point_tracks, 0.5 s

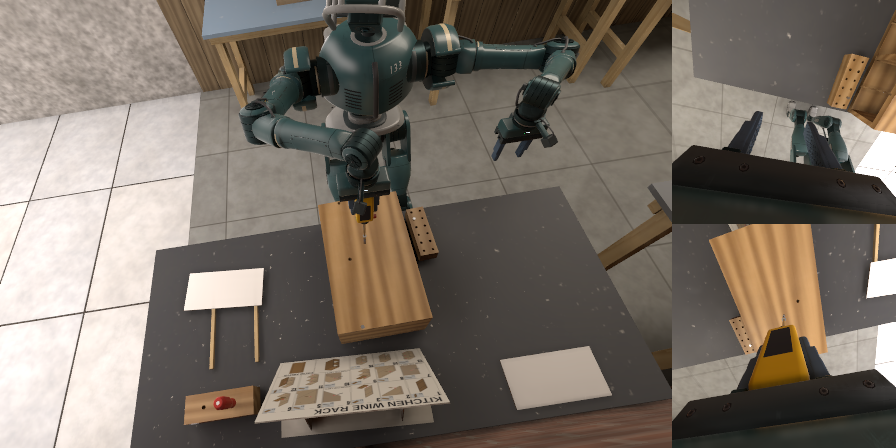R 67 -40 833, 8 49 87, -99 15 1, 42. L 481 -197 969, 6 49 87, -99 15 -2, 58. Base. Camera 1105, -8 -48 -87
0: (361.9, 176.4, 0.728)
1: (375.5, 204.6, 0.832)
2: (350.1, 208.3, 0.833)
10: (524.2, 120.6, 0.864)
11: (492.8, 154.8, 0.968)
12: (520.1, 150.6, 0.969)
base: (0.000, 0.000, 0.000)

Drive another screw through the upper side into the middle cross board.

0: (340.9, 194.9, 0.748)
1: (354.7, 220.6, 0.852)
2: (333.8, 223.6, 0.852)
10: (524.2, 120.5, 0.864)
11: (492.8, 154.7, 0.968)
12: (520.1, 150.5, 0.969)
